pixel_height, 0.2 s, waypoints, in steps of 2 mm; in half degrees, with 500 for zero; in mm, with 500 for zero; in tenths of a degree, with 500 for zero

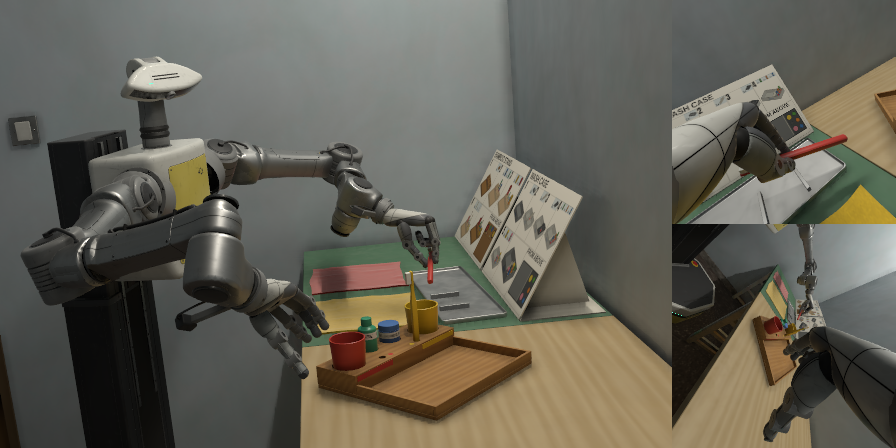R -93 450 1265, 48 87 7, 13 -15 98, 104, tips 9 -10 133, 25 112 135, 6 113 135, -11 113 131. L 168 509 1978, 27 92 -29, -93 33 15, 0, tips 17 -39 134, 17 -61 136, 7 -48 70, -11 -45 61. Base. Camera 1416, -2 20 98, 100 10 0

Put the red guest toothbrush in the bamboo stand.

R302351483t500500500i500500500m500500500r500500500 L425253464510512489501t502482493i503517493m500499498r500498499 B500500500
